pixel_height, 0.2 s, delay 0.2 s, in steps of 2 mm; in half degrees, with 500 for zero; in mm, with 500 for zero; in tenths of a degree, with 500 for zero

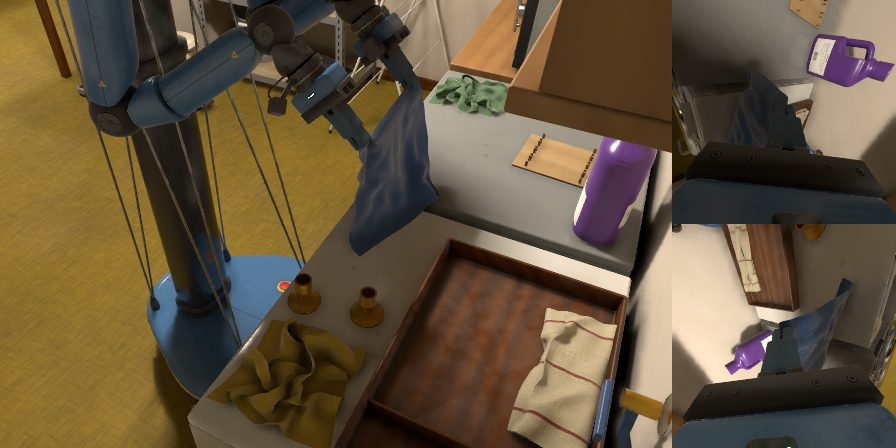R 42 521 789, 64 71 -30, -63 70 32, 2. L 145 521 987, 61 72 -33, 64 -69 -33, 2. Base. Camera 1610, 0 67 74, 100 0 0

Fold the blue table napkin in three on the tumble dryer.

R362129554499502501501 L414070555501498499501
